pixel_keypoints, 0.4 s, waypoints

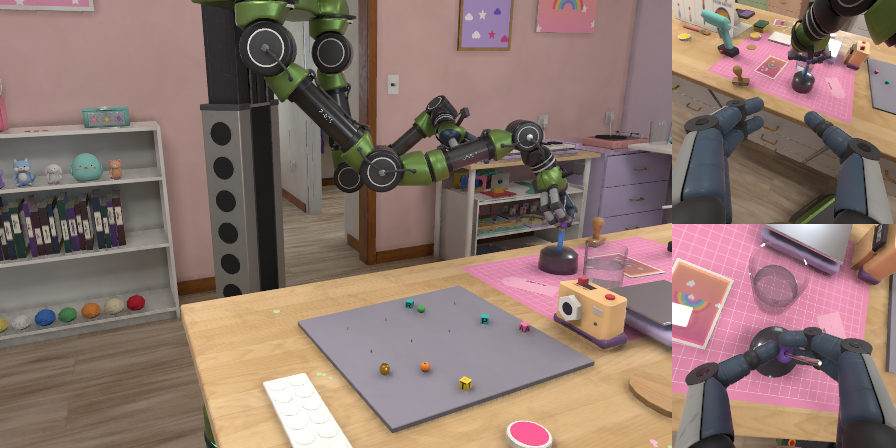R 536 5 1231, 18 93 -31, -75 -7 -65, 5, tips 0 -13 130, 12 5 129, -12 14 131. L 399 -184 1465, 58 65 -49, -75 19 -63, 44, tips 0 31 145, 12 -30 146, -12 -30 146. Base. Camera 467, -2 -96 -28

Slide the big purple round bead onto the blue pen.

R712433500731503502724501498t500496500i500504500m500504500 L613363500636402502648398498t500500500i500500500m500500500 B500500500
